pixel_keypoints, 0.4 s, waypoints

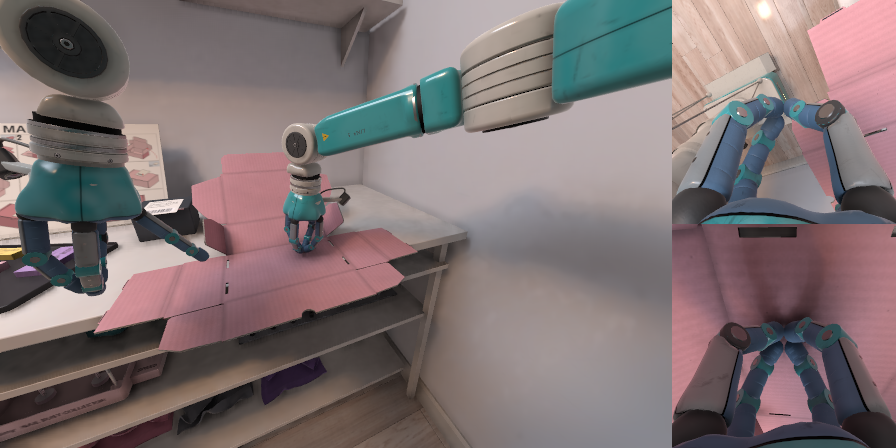R -73 48 493, -10 90 43, -38 36 -85, 6, tips 0 -10 123, 9 0 123, 0 10 123, -10 0 123. L -260 60 243, -20 94 27, -63 -33 70, 4, tips 0 9 123, 9 0 123, 0 -9 123, -100 0 105. Base. Head -21 23. Camera 1053, 0 -92 -39

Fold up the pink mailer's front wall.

R469465509470536511463546499t500498502i523500508m500503501r500500501 L228526206281694309289711331t500500499i500500499m500500500r500500500 B500500500
